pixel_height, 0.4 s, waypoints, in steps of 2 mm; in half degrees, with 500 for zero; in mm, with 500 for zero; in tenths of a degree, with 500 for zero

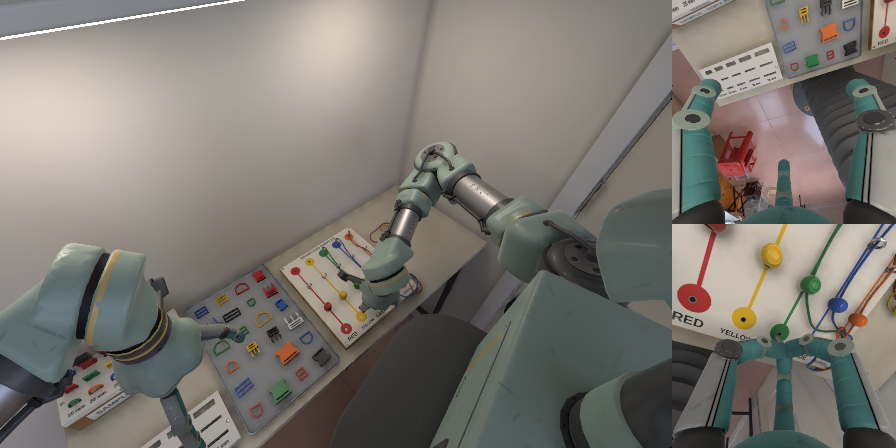R 102 718 407, 4 95 30, 76 -22 61, 0, tips 0 -5 133, 7 4 134, -6 4 134. L -207 467 135, 0 100 0, 62 0 78, 142, tips 0 82 147, 71 -41 147, -71 -41 147. Base. Camera 1537, 0 73 69, 100 1 0

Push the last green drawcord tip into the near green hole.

R375297409t500505497i493496495m507495495 L191380535500500500500 B500500500
